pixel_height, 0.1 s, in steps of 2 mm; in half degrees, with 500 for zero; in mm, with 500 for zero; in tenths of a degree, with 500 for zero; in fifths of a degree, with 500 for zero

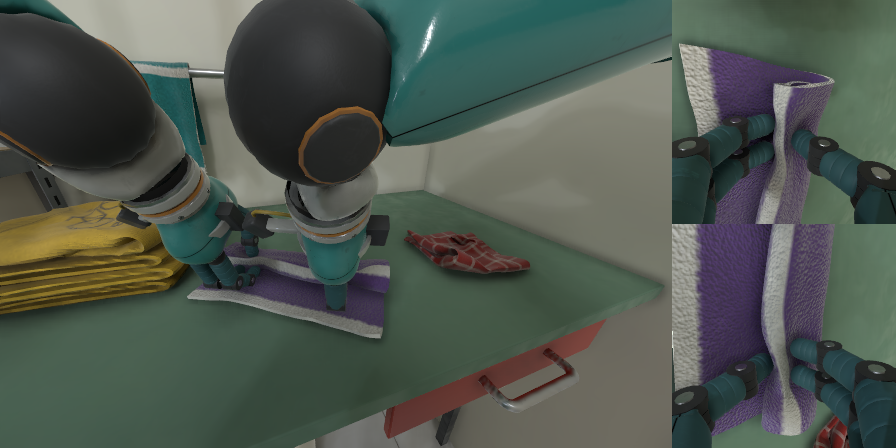R 7 181 251, 7 81 59, 8 -59 80, 12, tips 0 -17 145, 12 13 146, -12 12 147. L -126 179 278, 8 81 58, 11 -59 80, 12, tips 0 14 145, 12 -15 146, -12 -15 146. Base. Head 0 24. Camera 1073, 0 41 91, 100 0 0

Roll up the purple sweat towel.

R340269447482500502509t500498500i500506500m500506499 L247257448482500502508t500505501i500498500m500497501 B500500500
